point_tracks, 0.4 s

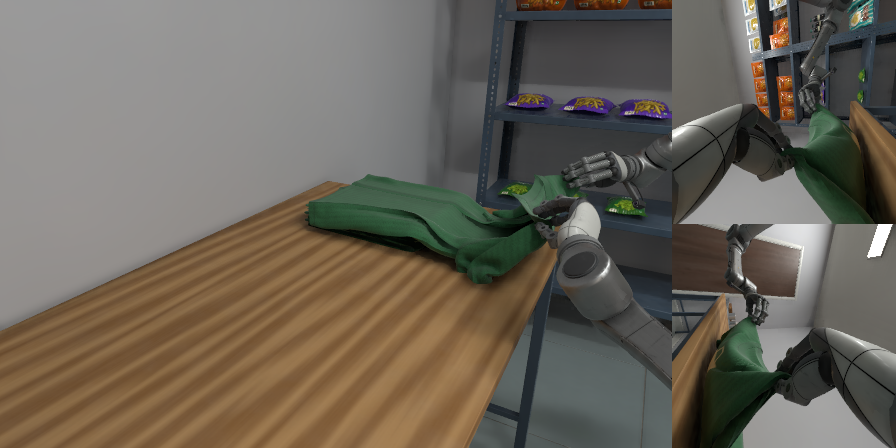R 541 -95 1188, -95 27 13, -20 -28 -94, 0, tips 18 44 133, 26 61 136, 6 60 136, -11 54 132. L 380 -1 941, -33 -10 94, -71 69 -18, 1, tips 18 -44 133, 25 -61 135, 7 -62 136, -11 -55 131. Base. Camera 475, 0 -93 -36
0: (623.1, 166.9, 1.173)
1: (568.8, 183.2, 1.198)
2: (570.7, 180.1, 1.179)
3: (0.018, 0.044, 0.133)
4: (0.026, 0.061, 0.136)
5: (0.006, 0.060, 0.136)
6: (-0.011, 0.054, 0.132)
10: (596.1, 230.0, 0.828)
11: (539.5, 226.6, 0.939)
12: (546.7, 218.8, 0.942)
13: (0.018, -0.044, 0.133)
14: (0.025, -0.061, 0.135)
15: (0.007, -0.062, 0.136)
16: (-0.011, -0.055, 0.131)
base: (0.000, 0.000, 0.000)

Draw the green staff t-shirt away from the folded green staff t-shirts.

0: (623.4, 168.3, 1.173)
1: (568.9, 184.0, 1.198)
2: (570.9, 180.9, 1.179)
3: (0.019, 0.059, 0.127)
4: (0.023, 0.049, 0.132)
5: (0.006, 0.054, 0.132)
10: (596.7, 231.4, 0.828)
11: (540.0, 227.6, 0.939)
12: (547.1, 220.0, 0.942)
13: (0.019, -0.059, 0.127)
14: (0.023, -0.052, 0.131)
15: (0.006, -0.056, 0.133)
